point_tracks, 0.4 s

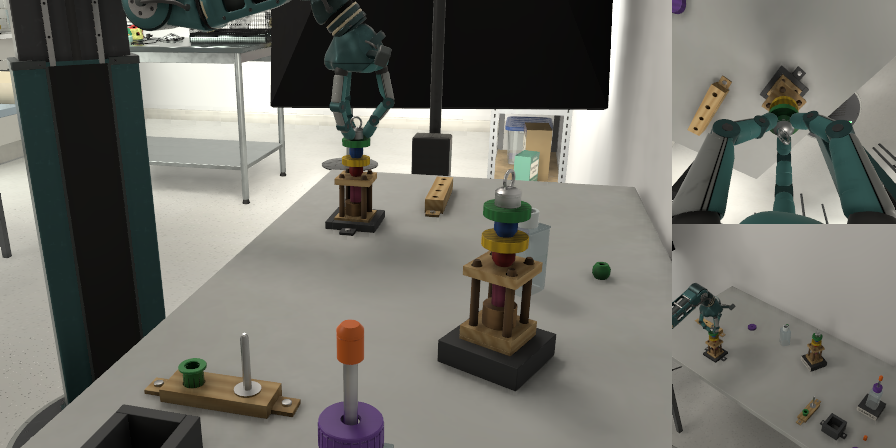R 33 -154 1086, 1 95 32, -99 -3 11, 19, tips 0 -18 152, 15 9 152, -16 9 152. Base. Camera 372, -1 -94 -33
0: (355.3, 50.6, 1.047)
1: (367.4, 127.5, 1.084)
2: (343.1, 127.2, 1.088)
3: (0.000, -0.018, 0.152)
4: (0.015, 0.009, 0.152)
5: (-0.016, 0.009, 0.152)
base: (0.000, 0.000, 0.000)

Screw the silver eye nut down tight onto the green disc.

0: (354.8, 50.4, 1.047)
1: (367.5, 126.1, 1.093)
2: (341.8, 127.9, 1.080)
3: (0.000, -0.021, 0.153)
4: (0.017, 0.010, 0.152)
5: (-0.019, 0.011, 0.153)
